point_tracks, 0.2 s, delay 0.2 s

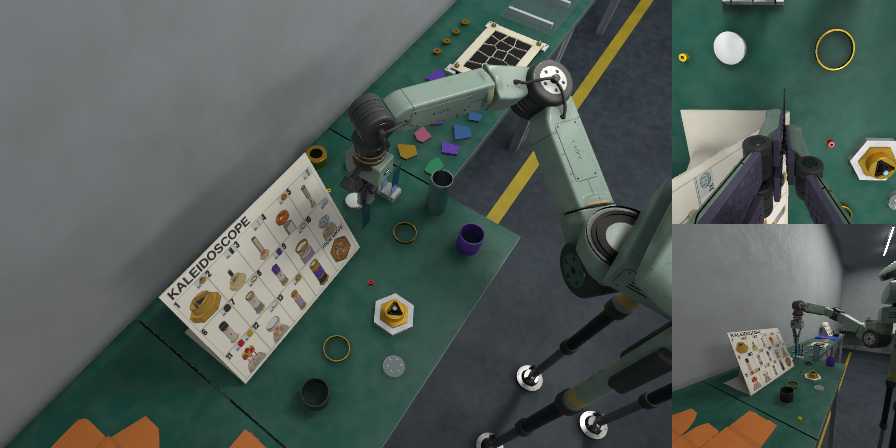R 71 -63 1102, 3 52 86, 79 51 -33, 1. Base. Camera 1088, -3 -52 -85
0: (368.3, 161.3, 1.000)
1: (362.7, 192.4, 1.106)
2: (370.4, 197.0, 1.099)
base: (0.000, 0.000, 0.000)

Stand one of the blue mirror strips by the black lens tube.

0: (375.5, 206.7, 0.939)
1: (369.2, 235.5, 1.045)
2: (377.0, 240.4, 1.038)
